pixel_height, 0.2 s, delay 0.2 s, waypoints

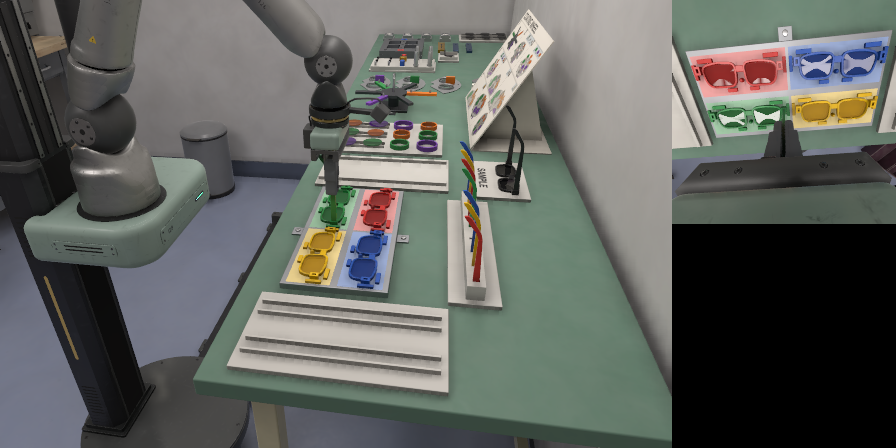R -19 427 844, 0 100 0, -18 0 -98, 3. Camera 522, -1 51 86, 100 3 0

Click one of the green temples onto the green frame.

R331186093501500499516
